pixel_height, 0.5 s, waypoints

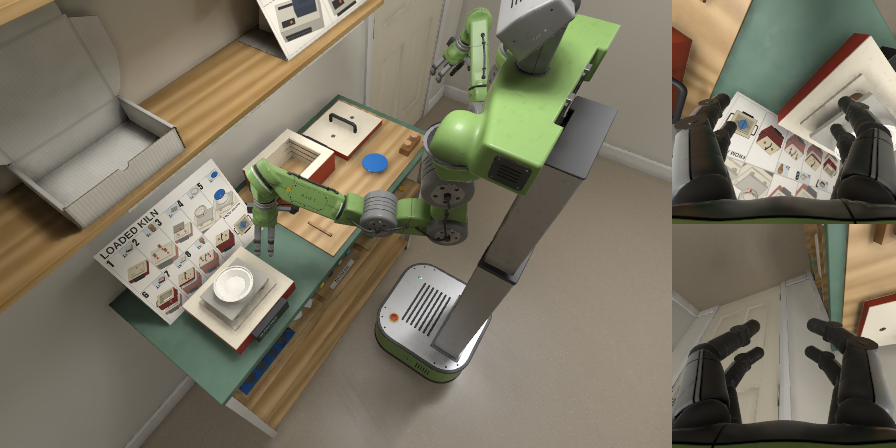R 382 908 1321, -23 93 30, -81 0 -59, 51, tips 18 -34 147, 18 34 147, -18 34 147, -18 -34 147. L -239 963 638, -16 99 1, 2 1 -100, 121, tips 19 68 147, 18 -68 147, -18 -67 147, -18 68 147. Base. Camera 1116, -3 82 57, 100 3 0

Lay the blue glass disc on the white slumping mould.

R442072208500500500501t500500500i500500500m500500500r500500500 L306194125499562500499t500500500i500500500m500500500r500501500 B500500500
